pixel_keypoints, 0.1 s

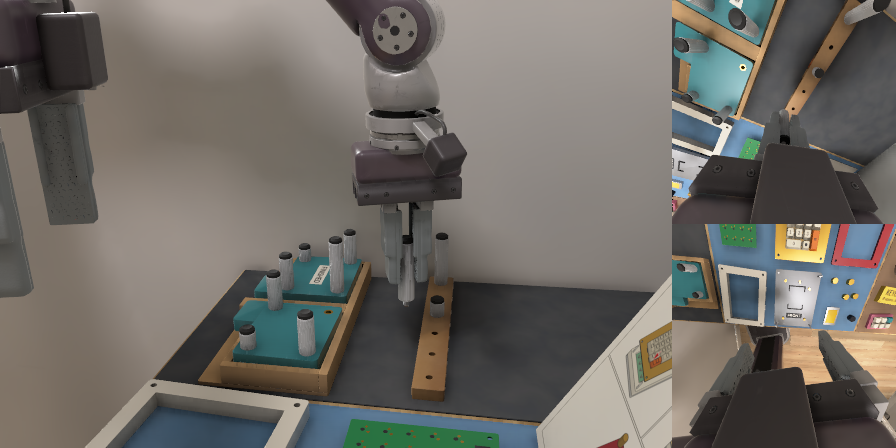R -163 5 347, 3 94 34, 5 33 -94, 94. L 69 42 617, 5 94 34, 100 -7 6, 15. Camera 1203, -3 -94 -34

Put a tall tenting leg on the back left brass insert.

R159169501239466501159575501 L533373528545547527527551524
